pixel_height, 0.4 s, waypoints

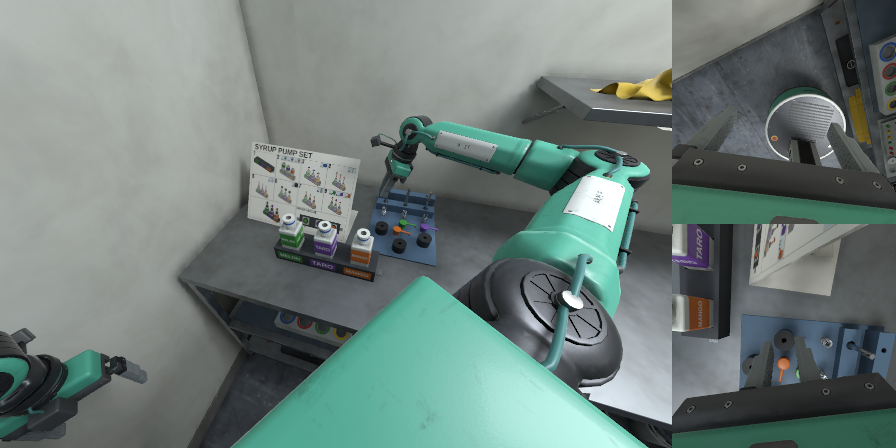R 159 442 612, -29 96 -1, 2 1 100, 26. L -423 512 65, 0 100 0, 77 0 64, 110. Base. Head -40 44. Camera 632, 0 70 72, 100 0 0

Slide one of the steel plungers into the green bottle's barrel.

R389180143500499467500 L100401119 B500500500
